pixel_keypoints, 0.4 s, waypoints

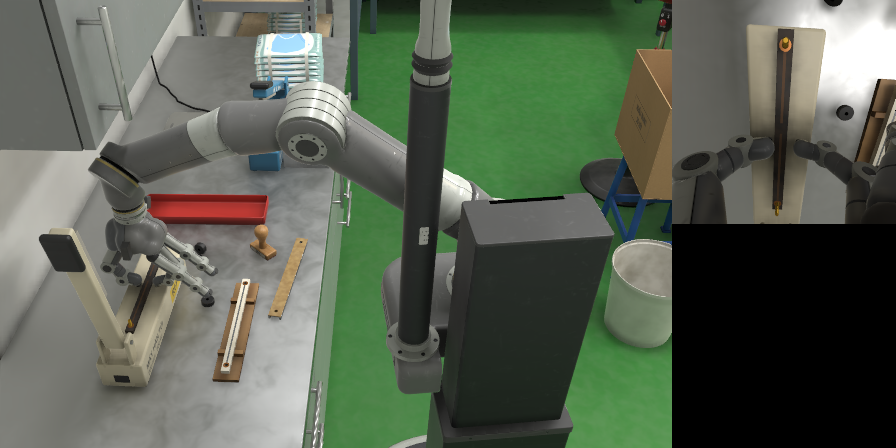R -377 119 1445, 2 77 63, 100 3 -6, 22, tips 0 -24 158, 30 125 157, 0 21 160, -30 125 156. Base. Camera 1980, -2 -77 -63

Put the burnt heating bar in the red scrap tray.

R301521503306589502321590503t500506500i500501500m500494500r500500500 B500500500
